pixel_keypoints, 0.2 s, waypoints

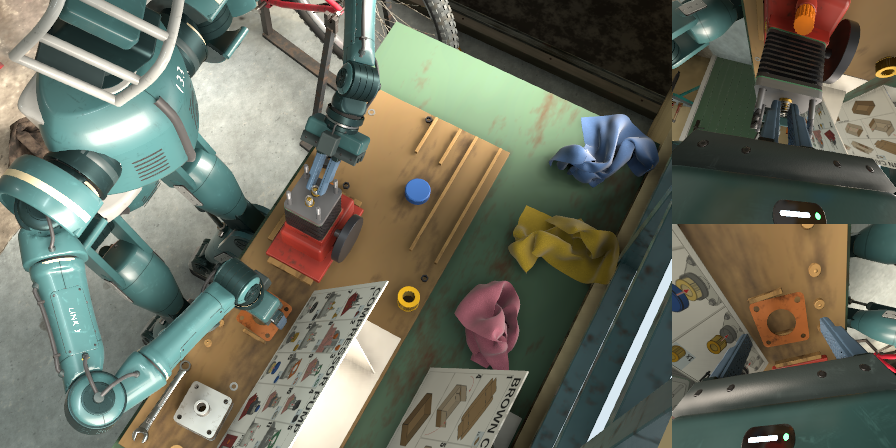R -146 157 1715, 9 30 95, -82 -52 24, 96. L -34 -71 1668, -35 85 40, 87 45 -21, 12. Base. Camera 1696, -1 -40 -91

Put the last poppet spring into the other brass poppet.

R410601500 L504355504485446502476438501
